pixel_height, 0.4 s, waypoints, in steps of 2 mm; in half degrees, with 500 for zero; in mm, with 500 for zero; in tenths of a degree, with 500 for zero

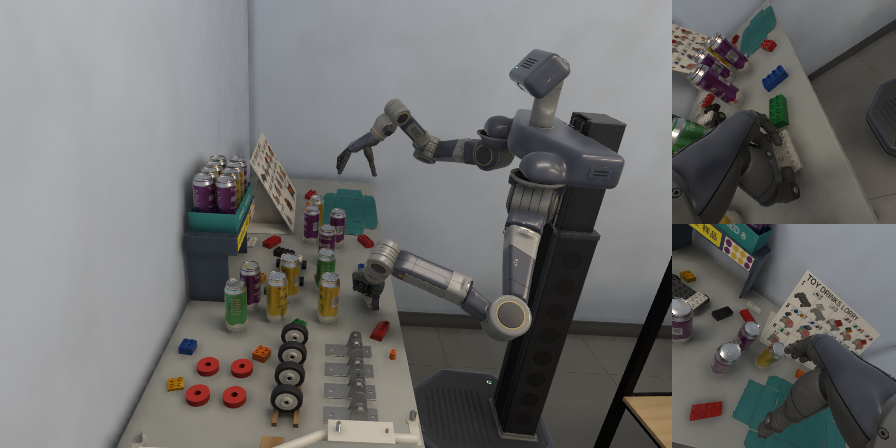R 103 502 1528, 0 100 0, -100 0 8, 96, tips 15 -12 123, 21 106 124, 4 106 125, -13 107 122, -28 104 102. L 143 733 1091, 0 100 0, 16 0 -99, 19, tips 17 -23 107, 17 -70 108, 6 -44 65, -9 -41 57, -21 -41 52. Base. Camera 1568, 3 42 91, 100 -6 0

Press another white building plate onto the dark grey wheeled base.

R356171533500500500500 L371271465500489500486t500494498i501507498m500499498r499498499l500499499
